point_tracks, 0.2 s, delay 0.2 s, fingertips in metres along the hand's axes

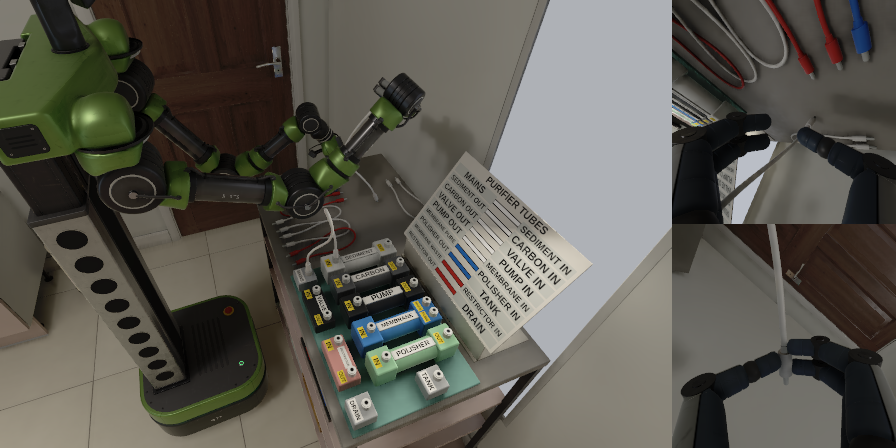R 146 -379 1113, -29 -49 82, -72 -46 -52, 5, tips 0 -11 126, 12 11 130, -12 12 130. L 29 -160 1306, 40 88 24, 35 -39 85, 25, tips 0 22 130, 12 -21 131, -12 -21 131. Base. Camera 1757, 1 -72 -70
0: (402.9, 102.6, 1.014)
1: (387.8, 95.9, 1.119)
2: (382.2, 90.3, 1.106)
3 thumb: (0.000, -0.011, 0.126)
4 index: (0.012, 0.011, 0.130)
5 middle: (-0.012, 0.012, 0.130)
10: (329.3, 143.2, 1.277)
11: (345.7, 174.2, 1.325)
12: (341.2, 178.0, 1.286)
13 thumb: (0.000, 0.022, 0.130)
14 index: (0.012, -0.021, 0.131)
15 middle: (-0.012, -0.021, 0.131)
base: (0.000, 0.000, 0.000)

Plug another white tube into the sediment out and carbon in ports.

0: (402.9, 102.5, 1.014)
1: (387.2, 95.3, 1.118)
2: (382.8, 90.9, 1.108)
3 thumb: (0.000, 0.005, 0.115)
4 index: (0.012, -0.003, 0.121)
5 middle: (-0.012, -0.003, 0.121)
10: (329.3, 143.2, 1.277)
11: (345.6, 174.2, 1.325)
12: (341.2, 178.0, 1.286)
